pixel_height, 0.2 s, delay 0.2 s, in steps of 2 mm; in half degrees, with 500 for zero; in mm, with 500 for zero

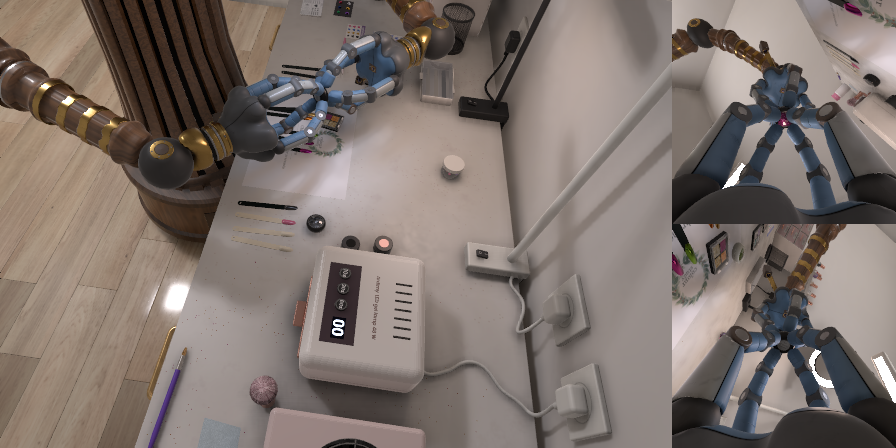R -8 534 618, 80 0 60, 18 -96 -23, 22, tips 0 -20 179, 20 0 179, 0 21 179, -21 0 179. L 23 532 642, -79 1 -62, 9 99 -11, 17, tips 0 19 178, 20 0 177, -1 -18 177, -20 1 177. Camera 1442, 6 84 54, 100 -7 0

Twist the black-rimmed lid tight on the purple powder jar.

R320092454500499500498t500499501i501500502m499497499r500500501 L317092455500501500485t500495497i491500496m501508496r510500495
